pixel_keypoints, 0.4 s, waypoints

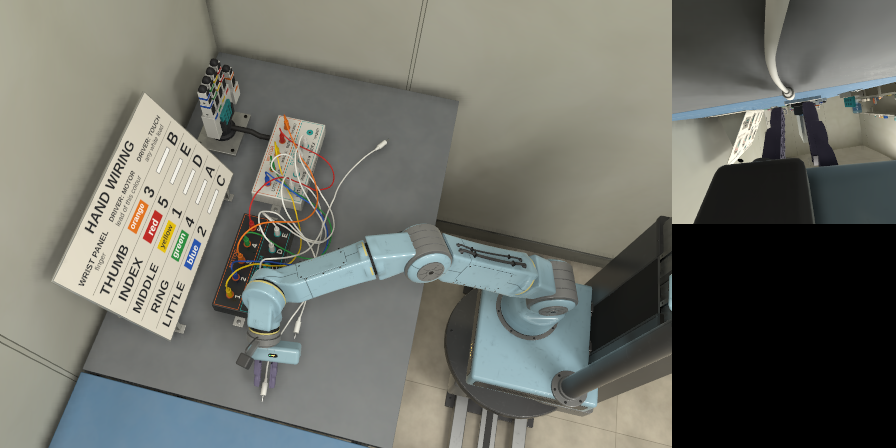R -158 325 1244, -10 97 24, 99 11 -3, 19. Base. Camera 1296, 1 -43 -90

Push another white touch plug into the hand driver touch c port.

R428658511415735511433738511
